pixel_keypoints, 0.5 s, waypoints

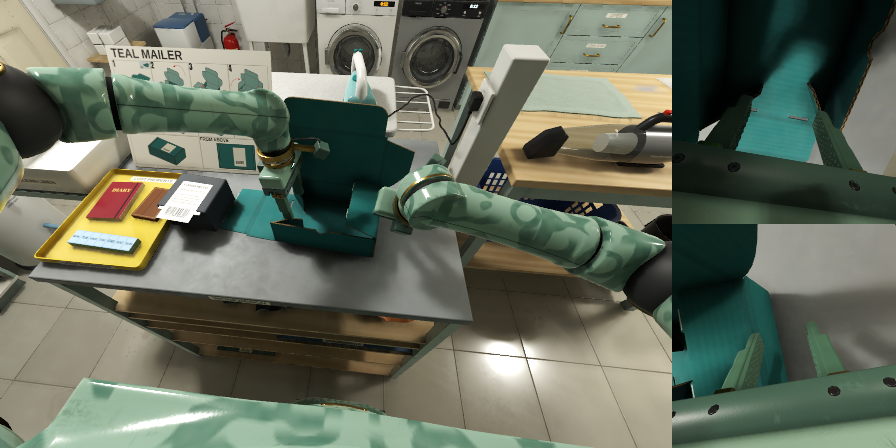R 125 -19 577, -2 7 100, 96 27 0, 46. L -96 -51 606, 10 61 78, -22 78 -58, 66. Base. Head 6 53. Camera 528, 0 -60 -80

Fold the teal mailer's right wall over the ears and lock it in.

R572471509539477506571491508 L442401510451484511461445504 B500500501
